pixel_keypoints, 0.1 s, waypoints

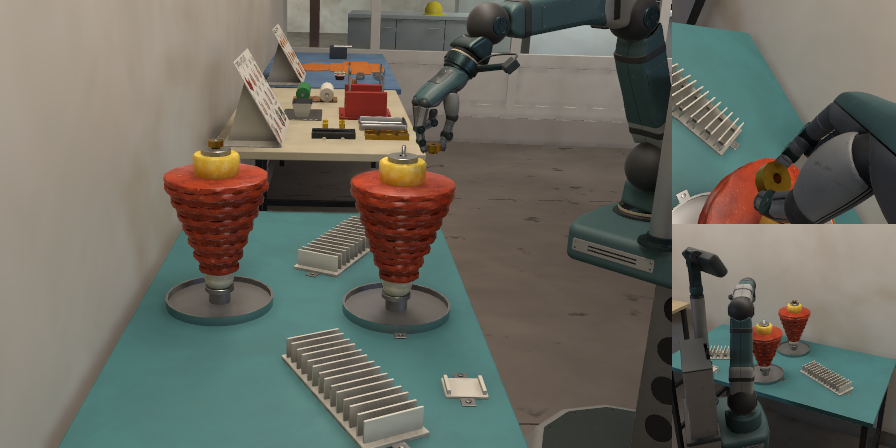R 173 -142 1419, -2 95 31, -89 12 -44, 12, tips 15 28 124, 15 64 125, 6 45 63. Base. Camera 665, 2 -95 -31

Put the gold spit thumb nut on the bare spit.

R573256538574352535566353539t502518495i503482494m500500500 B499500500
